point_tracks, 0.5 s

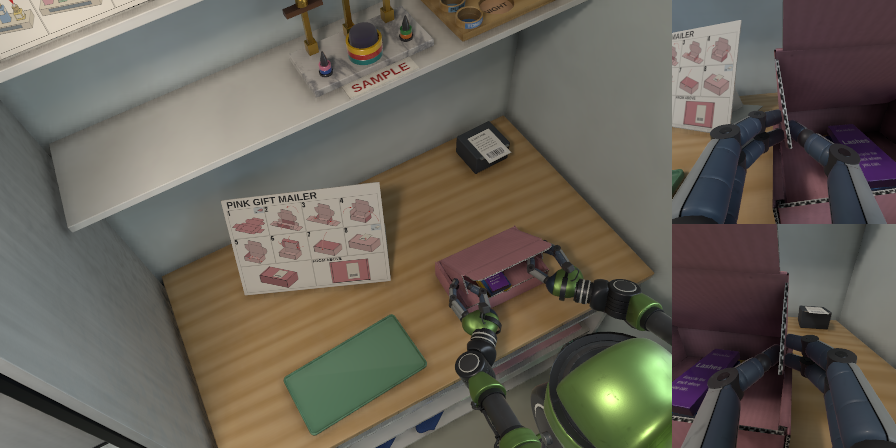R 514 66 1450, -46 -67 58, 84 -55 3, 0, tips 0 -8 144, 12 8 146, -12 6 145. L 316 156 1425, -31 -73 61, 95 -25 19, 0, tips 0 9 145, 12 -9 146, -12 -5 146. Base. Camera 1411, -14 -54 -83
0: (565.8, 282.6, 1.380)
1: (530.2, 250.8, 1.450)
2: (536.6, 246.5, 1.451)
3: (0.000, -0.008, 0.144)
4: (0.012, 0.008, 0.146)
5: (-0.012, 0.006, 0.145)
10: (481.1, 324.0, 1.352)
11: (462.7, 283.3, 1.427)
12: (455.5, 285.4, 1.423)
13: (0.000, 0.009, 0.145)
14: (0.012, -0.009, 0.146)
15: (-0.012, -0.005, 0.146)
base: (0.000, 0.000, 0.000)

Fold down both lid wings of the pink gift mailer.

0: (565.2, 283.0, 1.382)
1: (529.5, 251.3, 1.452)
2: (535.9, 247.0, 1.452)
3: (0.000, 0.011, 0.133)
4: (0.012, -0.016, 0.133)
5: (-0.012, -0.006, 0.139)
10: (488.9, 338.6, 1.327)
11: (471.4, 295.8, 1.403)
12: (461.1, 298.8, 1.397)
13: (0.000, 0.015, 0.145)
14: (0.012, -0.015, 0.147)
15: (-0.012, -0.012, 0.147)
